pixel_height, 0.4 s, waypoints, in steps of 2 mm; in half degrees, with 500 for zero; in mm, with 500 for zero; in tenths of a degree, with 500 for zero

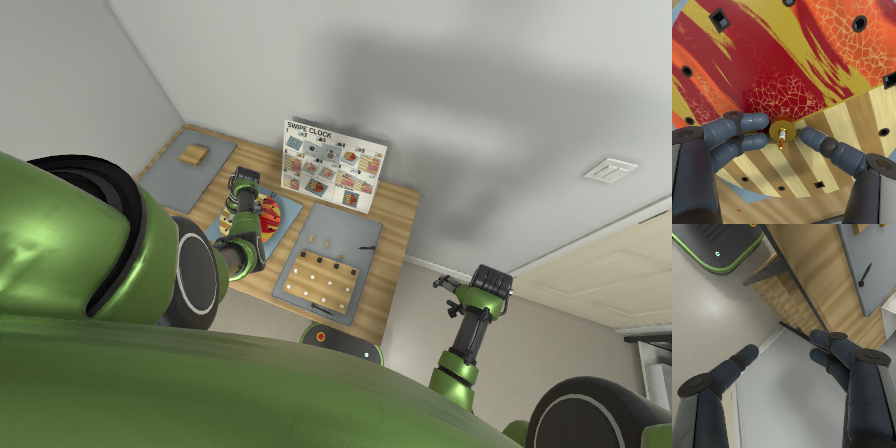R 357 850 181, -25 91 35, -52 -42 74, 56, tips 0 -37 145, 12 36 147, -12 36 147. L -357 928 505, 5 100 3, -88 5 -47, 31, tips 0 25 130, 12 -23 131, -12 -24 130. Base. Camera 1828, 0 89 46, 100 0 0

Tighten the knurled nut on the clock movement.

R444292489501500501499t500500500i500500500 L249217449500523500489t500495500i500505500m500505500 B500500500
